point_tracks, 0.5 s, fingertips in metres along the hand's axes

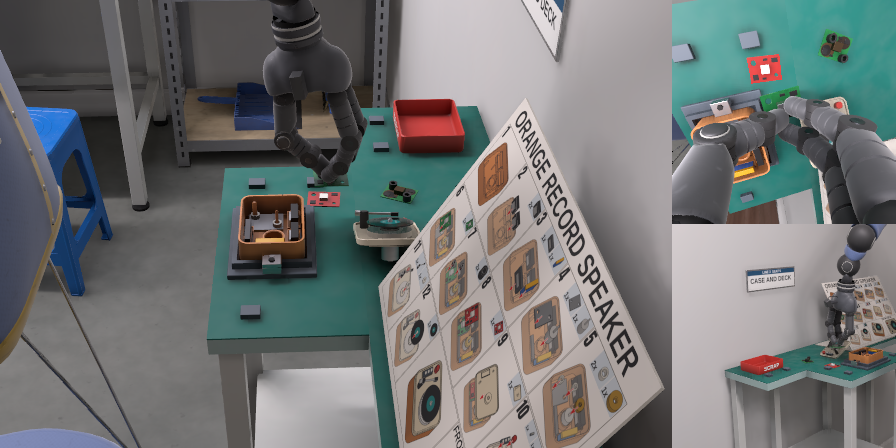R -12 -80 1154, 18 81 56, 96 -3 -27, 0, tips 0 -6 175, 15 9 178, -15 4 176. Camera 1505, 0 -81 -59
0: (308.2, 81.7, 1.087)
1: (318.8, 163.4, 1.156)
2: (333.2, 162.6, 1.151)
3 thumb: (0.000, -0.006, 0.175)
4 index: (0.015, 0.009, 0.178)
5 middle: (-0.015, 0.004, 0.176)

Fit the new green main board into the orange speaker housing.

0: (239.4, 98.4, 1.059)
1: (253.4, 181.2, 1.129)
2: (268.0, 180.7, 1.123)
3 thumb: (0.000, 0.010, 0.166)
4 index: (0.015, -0.006, 0.171)
5 middle: (-0.015, -0.007, 0.170)
